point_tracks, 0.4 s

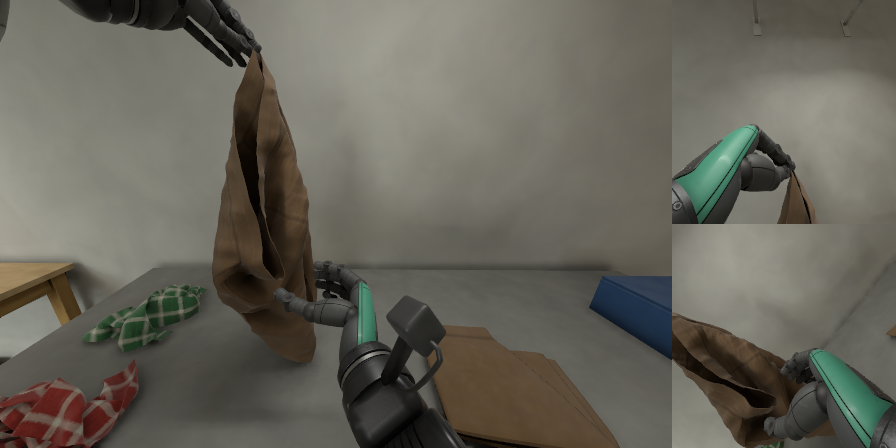R -46 83 324, -83 -23 51, 56 -25 79, 64, tips 15 7 125, 21 86 125, 4 86 125, -12 87 122, -27 89 109. L -133 -270 345, 60 23 76, 10 93 -36, 0, tips 13 -45 124, 22 -49 125, 8 -52 126, -12 -47 122, -28 -49 109. Base. Head 0 8. Camera 490, 0 -95 -31
0: (380.9, 317.5, 0.262)
1: (281.6, 295.5, 0.290)
2: (321.1, 268.7, 0.357)
3: (0.015, 0.007, 0.125)
4: (0.021, 0.086, 0.125)
5: (0.004, 0.086, 0.125)
6: (-0.012, 0.087, 0.122)
7: (-0.027, 0.089, 0.109)
10: (153.6, -39.9, 0.253)
11: (248.5, 52.0, 0.342)
12: (249.0, 43.6, 0.349)
13: (0.013, -0.045, 0.124)
14: (0.022, -0.049, 0.125)
15: (0.008, -0.052, 0.126)
16: (-0.012, -0.047, 0.122)
17: (-0.028, -0.049, 0.109)
base: (0.000, 0.000, 0.000)
head: (0.001, 0.139)

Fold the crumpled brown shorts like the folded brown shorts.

0: (378.0, 313.0, 0.271)
1: (280.2, 294.7, 0.293)
2: (315.8, 268.0, 0.359)
3: (0.015, 0.010, 0.125)
4: (0.021, 0.083, 0.125)
5: (0.004, 0.083, 0.125)
6: (-0.012, 0.084, 0.122)
7: (-0.027, 0.086, 0.109)
10: (153.2, -40.9, 0.253)
11: (248.5, 51.3, 0.341)
12: (248.9, 42.9, 0.348)
13: (0.020, -0.081, 0.103)
14: (0.018, -0.026, 0.113)
15: (0.005, -0.039, 0.119)
head: (0.001, 0.140)
